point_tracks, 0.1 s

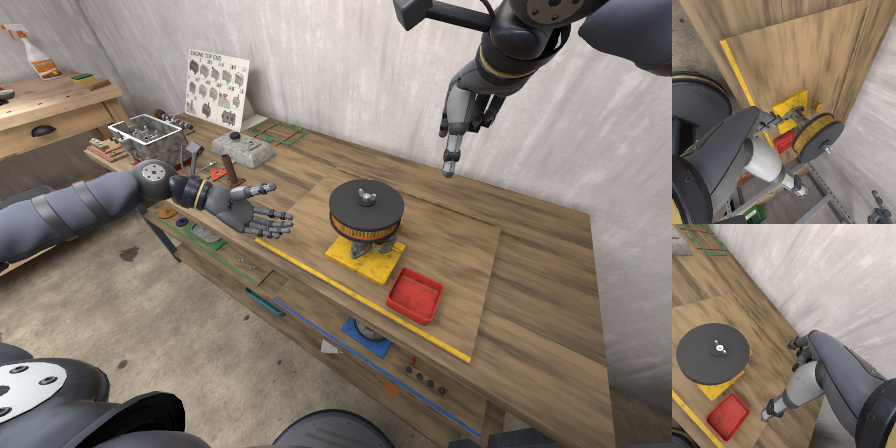R 169 -117 376, 0 69 72, 24 -70 67, 72, tips 15 -12 123, 15 106 124, 6 44 74, -10 40 66, -21 39 60. L -117 -40 516, 99 -1 -12, -11 -51 -85, 96, tips 15 12 123, 21 -106 124, 4 -106 125, -13 -107 122, -28 -104 102. Base. Camera 540, 0 -69 -72
0: (478.4, 53.1, 0.290)
1: (447.5, 162.7, 0.345)
2: (443.7, 133.1, 0.407)
3: (0.015, -0.012, 0.123)
4: (0.015, 0.106, 0.124)
5: (0.006, 0.044, 0.074)
6: (-0.010, 0.040, 0.066)
7: (-0.021, 0.039, 0.060)
10: (225.2, 205.3, 0.530)
11: (269.5, 186.3, 0.466)
12: (286.6, 218.7, 0.565)
13: (0.015, 0.012, 0.123)
14: (0.021, -0.106, 0.124)
15: (0.004, -0.106, 0.125)
16: (-0.013, -0.107, 0.122)
17: (-0.028, -0.104, 0.102)
base: (0.000, 0.000, 0.000)

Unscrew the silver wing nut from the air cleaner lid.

0: (478.3, 53.2, 0.290)
1: (447.5, 162.8, 0.345)
2: (443.7, 133.1, 0.407)
4: (0.016, 0.106, 0.124)
6: (-0.010, 0.041, 0.067)
10: (225.9, 217.5, 0.536)
11: (269.6, 186.8, 0.486)
12: (287.5, 224.9, 0.572)
